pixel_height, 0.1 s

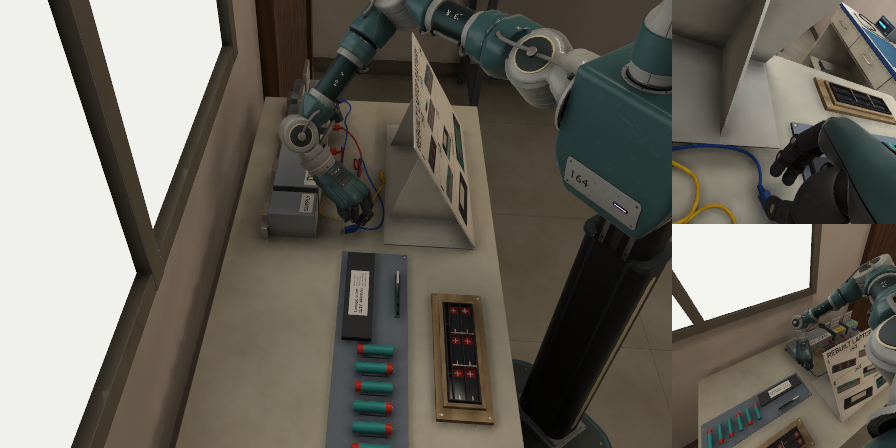R 44 963 980, 9 99 7, 83 -4 -56, 17, tips 15 31 125, 24 63 125, 6 62 125, -10 40 66, -21 39 60. Base. Camera 1012, 0 71 70, 100 -1 0

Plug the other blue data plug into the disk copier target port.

R353213053497467502501t500500500i500499500r500500500l501500499 B500500500
